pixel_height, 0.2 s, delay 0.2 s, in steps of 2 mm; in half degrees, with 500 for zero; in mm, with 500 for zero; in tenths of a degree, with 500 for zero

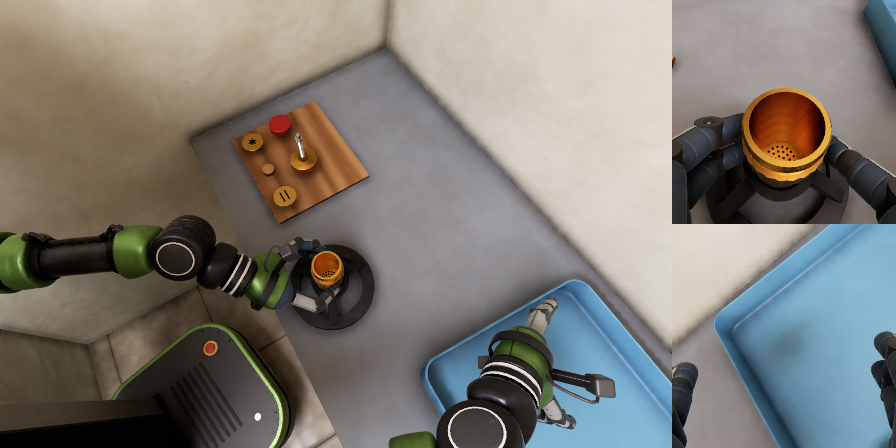R 268 549 39, 67 74 11, -7 21 -98, 126, tips 0 -75 146, 12 74 147, -12 74 147. L -51 614 190, 71 63 31, 40 1 -92, 49, tips 0 33 144, 12 -32 146, -12 -33 146. Base. Camera 1522, -5 91 41, 100 5 0

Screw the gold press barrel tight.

R552359486500500500500 L325269453500582500485t500481496i500515497m500514498 B500500500
